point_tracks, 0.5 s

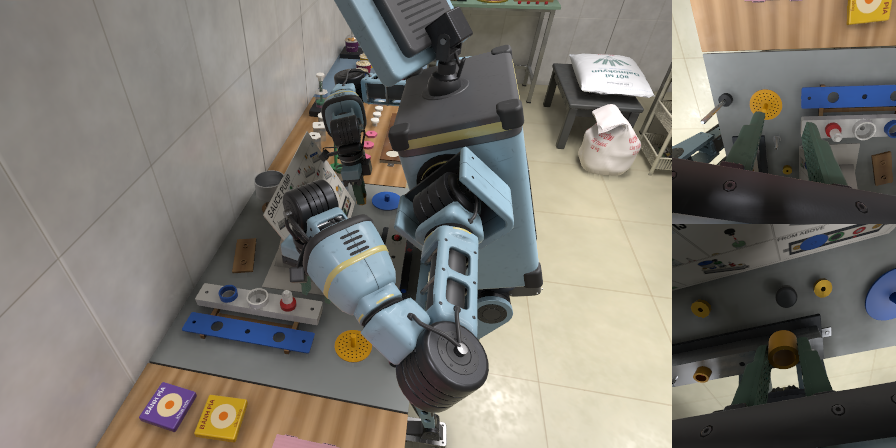R 72 -79 1249, 23 77 60, 20 -64 74, 28. L -35 129 839, 3 76 64, -89 -28 37, 39. Base. Camera 916, -3 -77 -64
0: (351.7, 159.3, 1.177)
1: (359.0, 200.4, 1.231)
2: (361.6, 190.4, 1.266)
10: (312.9, 244.7, 0.762)
11: (303.4, 285.5, 0.850)
12: (330.4, 295.9, 0.828)
base: (0.000, 0.000, 0.000)

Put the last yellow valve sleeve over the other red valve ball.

0: (353.3, 181.0, 1.203)
1: (358.0, 220.4, 1.257)
2: (363.7, 213.0, 1.282)
10: (312.9, 244.5, 0.762)
11: (303.4, 285.3, 0.851)
12: (330.5, 295.7, 0.829)
